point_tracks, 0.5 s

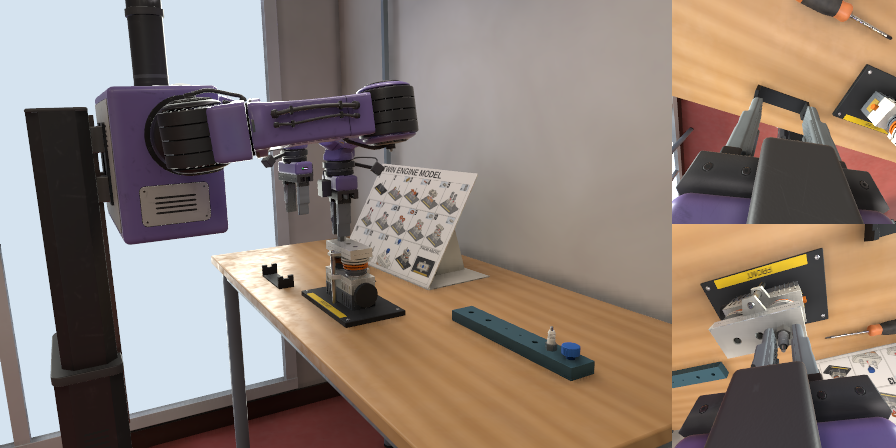R 12 13 1232, 4 98 19, -36 -16 92, 20. L -101 -40 1444, 4 98 20, 58 14 -81, 50. Base. Camera 416, -4 -98 -19
0: (338.2, 174.8, 1.209)
1: (343.6, 230.2, 1.213)
2: (336.9, 227.1, 1.250)
10: (293.8, 161.4, 1.421)
11: (303.4, 209.1, 1.416)
12: (289.4, 206.0, 1.473)
base: (0.000, 0.000, 0.000)

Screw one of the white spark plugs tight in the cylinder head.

0: (337.9, 175.5, 1.208)
1: (349.2, 228.8, 1.232)
2: (331.1, 229.9, 1.230)
10: (293.8, 161.6, 1.421)
11: (303.4, 209.3, 1.416)
12: (289.3, 206.2, 1.473)
